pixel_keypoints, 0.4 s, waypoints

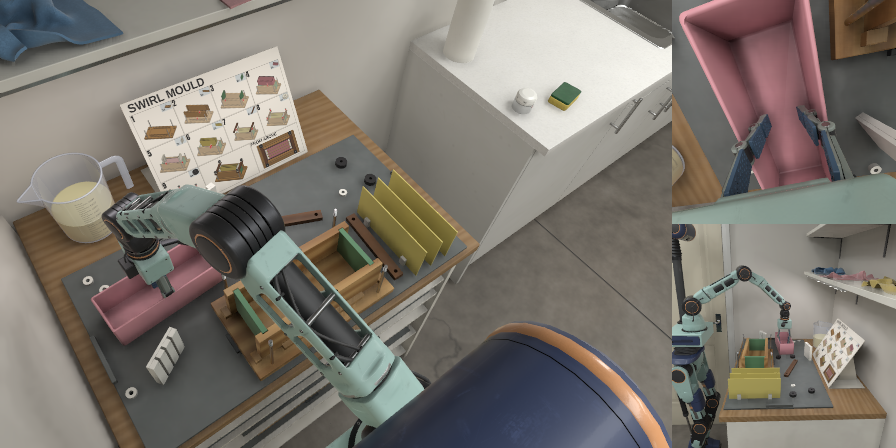R -388 147 1101, -8 57 82, 66 64 -38, 57. Base. Camera 1052, 8 -57 -82

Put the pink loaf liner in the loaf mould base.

R310541467313565472333604468 B500500500
